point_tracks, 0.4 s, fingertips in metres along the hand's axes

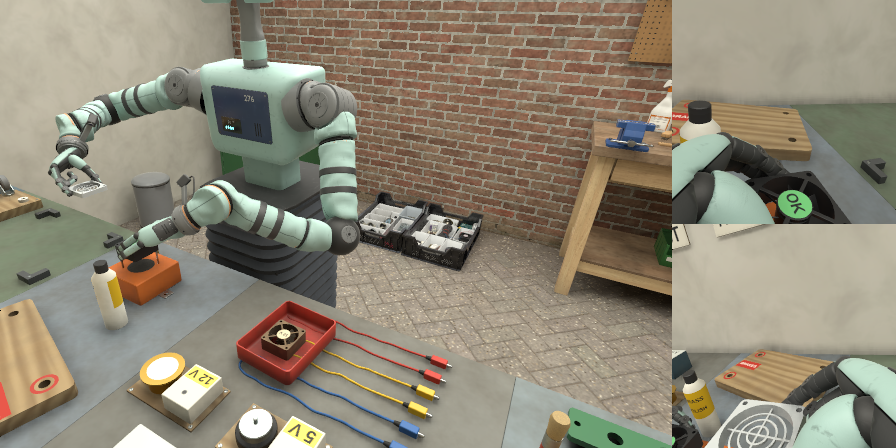R -570 -84 913, 70 71 -9, -49 39 -78, 37, tips 13 6 106, 12 72 106, 5 38 52. L -420 44 860, -70 35 63, 50 -39 77, 54, tips 13 -8 105, 18 -75 106, 4 -75 105. Base. Camera 544, 3 -89 -45
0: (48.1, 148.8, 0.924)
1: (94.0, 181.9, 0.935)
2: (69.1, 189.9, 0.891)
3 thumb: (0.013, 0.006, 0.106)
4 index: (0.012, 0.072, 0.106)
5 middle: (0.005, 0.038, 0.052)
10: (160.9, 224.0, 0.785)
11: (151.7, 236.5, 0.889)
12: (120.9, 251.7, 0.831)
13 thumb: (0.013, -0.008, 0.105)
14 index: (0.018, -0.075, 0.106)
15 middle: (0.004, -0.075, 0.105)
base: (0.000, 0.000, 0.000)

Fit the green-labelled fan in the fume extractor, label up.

0: (48.3, 148.7, 0.924)
1: (91.0, 182.9, 0.929)
2: (72.7, 188.7, 0.897)
3 thumb: (0.015, 0.023, 0.104)
4 index: (0.014, 0.056, 0.105)
10: (162.5, 230.8, 0.792)
11: (150.3, 243.8, 0.891)
12: (125.9, 256.3, 0.844)
13 thumb: (0.015, -0.031, 0.102)
14 index: (0.017, -0.062, 0.105)
15 middle: (0.003, -0.064, 0.104)
